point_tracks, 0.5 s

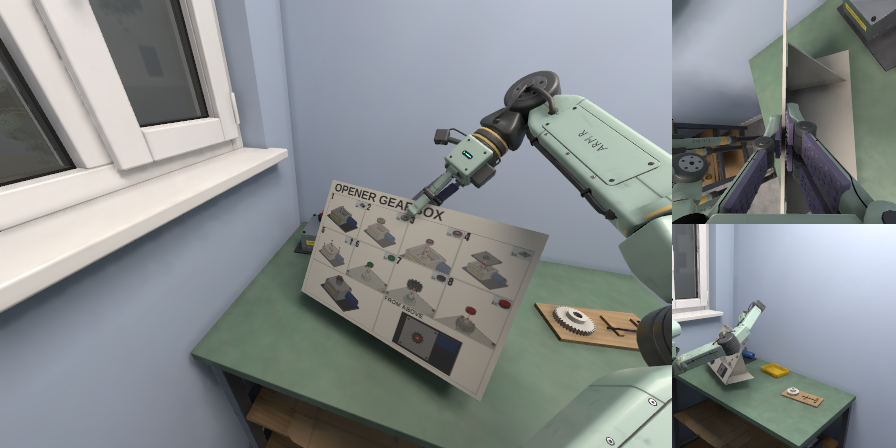R 163 -32 464, -65 67 35, 52 6 85, 3. Base. Camera 535, 0 -86 -51
0: (467.0, 161.3, 0.423)
1: (414.8, 206.3, 0.455)
2: (417.3, 207.6, 0.474)
base: (0.000, 0.000, 0.000)

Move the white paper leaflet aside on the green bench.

0: (546.2, 167.8, 0.363)
1: (472.1, 212.2, 0.416)
2: (475.1, 214.3, 0.430)
